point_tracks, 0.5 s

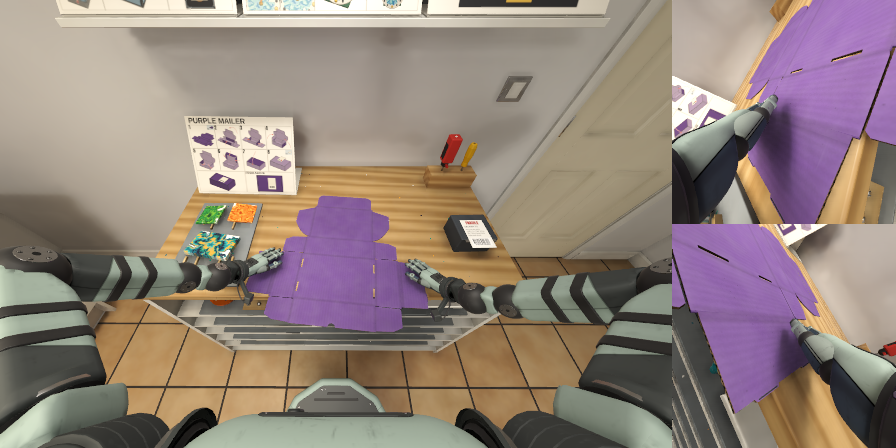R 272 204 726, -4 57 82, -37 -77 52, 25, tips 46 87 63, 23 120 81, 3 129 85, -15 122 82. L -233 167 756, 5 57 82, -50 73 -47, 25, tips 46 -87 62, 23 -120 81, 3 -128 87, -15 -121 82. Base. Head 0 50. Camera 1520, 0 -64 -77
0: (435.0, 272.0, 0.627)
1: (424.0, 293.3, 0.714)
2: (416.1, 280.4, 0.737)
3: (0.046, 0.087, 0.063)
4: (0.023, 0.120, 0.081)
5: (0.003, 0.129, 0.085)
6: (-0.015, 0.122, 0.082)
10: (252.5, 257.2, 0.657)
11: (260.7, 278.7, 0.746)
12: (269.4, 267.6, 0.767)
13: (0.046, -0.087, 0.062)
14: (0.023, -0.120, 0.081)
15: (0.003, -0.128, 0.087)
16: (-0.015, -0.121, 0.082)
base: (0.000, 0.000, 0.000)
head: (0.002, 0.874)

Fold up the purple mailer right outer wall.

0: (437.0, 270.9, 0.631)
1: (426.3, 292.6, 0.716)
2: (417.7, 280.2, 0.740)
4: (0.022, 0.121, 0.082)
5: (0.003, 0.128, 0.084)
10: (249.8, 269.4, 0.634)
11: (258.2, 290.7, 0.721)
12: (267.2, 279.2, 0.742)
15: (0.005, -0.126, 0.087)
16: (-0.015, -0.122, 0.082)
head: (0.005, 0.873)
